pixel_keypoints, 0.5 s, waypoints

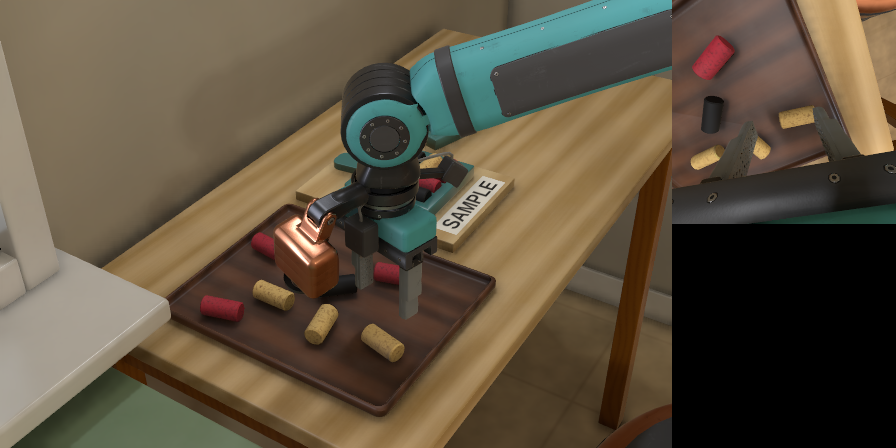R 56 75 1039, 4 82 58, 65 42 -63, 62. Camera 729, -4 -82 -57

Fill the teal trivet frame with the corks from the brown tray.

R544505488520611488570663488
